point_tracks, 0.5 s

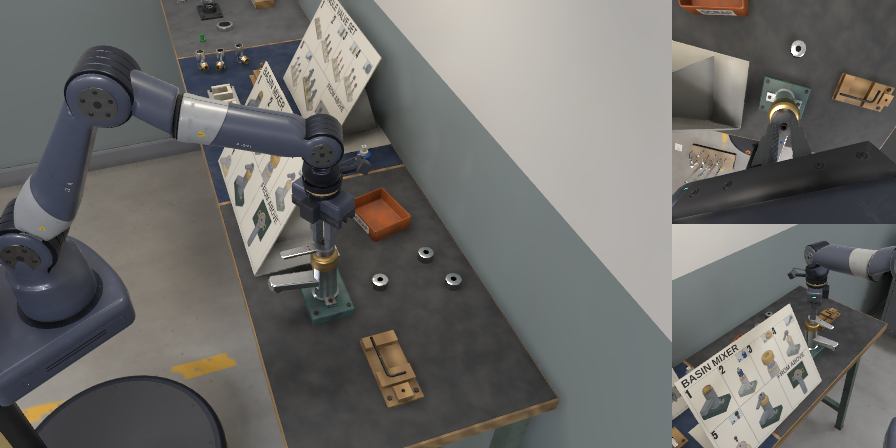R -23 27 1151, 0 72 69, 76 45 -47, 19. Base. Camera 1870, -1 -72 -69
0: (321.7, 188.6, 1.068)
1: (315.1, 232.8, 1.160)
2: (330.7, 242.2, 1.142)
base: (0.000, 0.000, 0.000)

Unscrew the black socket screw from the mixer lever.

0: (321.9, 188.9, 1.067)
1: (321.6, 234.0, 1.157)
2: (324.2, 241.3, 1.143)
